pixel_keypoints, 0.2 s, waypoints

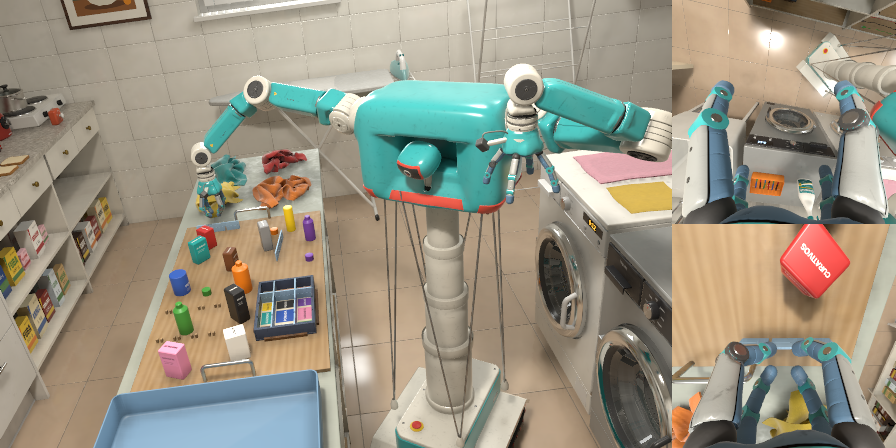R -421 -42 2086, 12 88 46, -74 -23 64, 27, tips 0 -20 123, 21 0 123, 0 20 123, -20 0 123. L 390 -85 1269, 12 87 48, -85 -16 50, 126, tips 0 73 123, 73 0 123, 0 -73 123, -73 0 123. Base. Camera 996, -12 -87 -47

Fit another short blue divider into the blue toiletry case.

R371440509382488510376484507t500500500i500500500m500500500r500500500 L684359500 B500500500
